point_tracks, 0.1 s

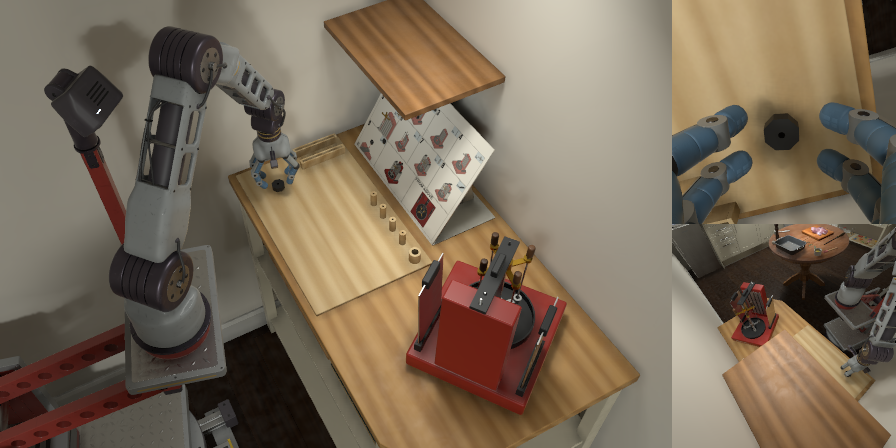R -157 -124 1869, 4 65 76, -98 17 -9, 48, tips 18 -32 147, 18 32 146, -18 32 146, -18 -32 147. Base. Camera 1421, -5 -64 -77
0: (270.0, 142.6, 1.778)
1: (288.0, 173.9, 1.872)
2: (262.4, 178.2, 1.866)
3: (0.018, -0.032, 0.147)
4: (0.018, 0.032, 0.146)
5: (-0.018, 0.032, 0.146)
6: (-0.018, -0.032, 0.147)
base: (0.000, 0.000, 0.000)

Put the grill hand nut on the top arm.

0: (270.4, 143.7, 1.780)
1: (288.3, 174.7, 1.874)
2: (262.7, 179.2, 1.868)
